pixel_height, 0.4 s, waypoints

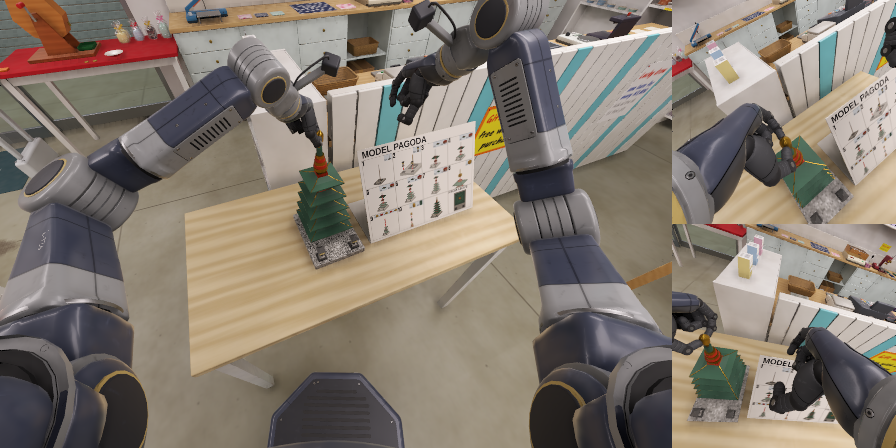R 128 275 516, -33 94 -4, -13 0 99, 30, tips 16 16 107, 16 79 107, 7 43 74, -10 40 66, -21 39 60. L -41 336 512, 34 94 4, 13 0 -99, 5, tips 19 -32 107, 18 -59 109, 7 -45 62, -10 -42 56, -22 -42 51. Base. Camera 680, 0 79 61, 100 0 0

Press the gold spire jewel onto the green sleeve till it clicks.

R394114405t499500499i500500500m500500500r500500499l501500500 L317141341500500497495t499494496i502512494m500500500r500500500l501501501 B500500500
